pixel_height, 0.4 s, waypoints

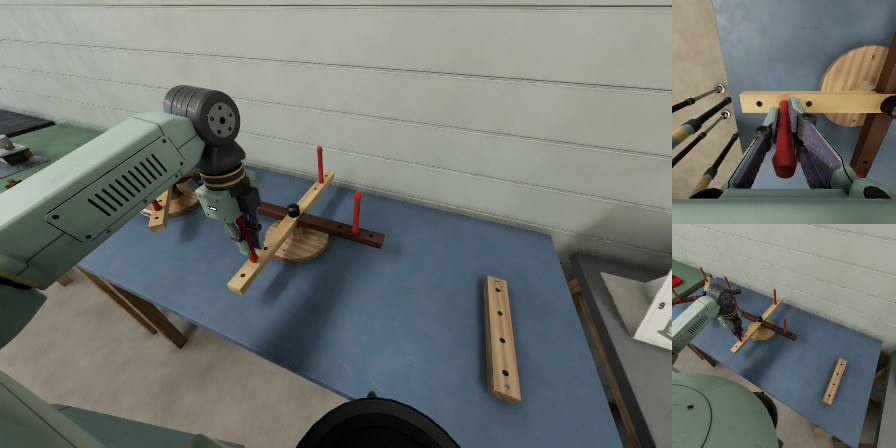R -176 356 336, 0 100 0, 38 0 92, 11. Base. Head 23 42. Camera 503, 0 67 74, 100 0 0

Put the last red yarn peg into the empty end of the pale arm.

R248245140500500500527
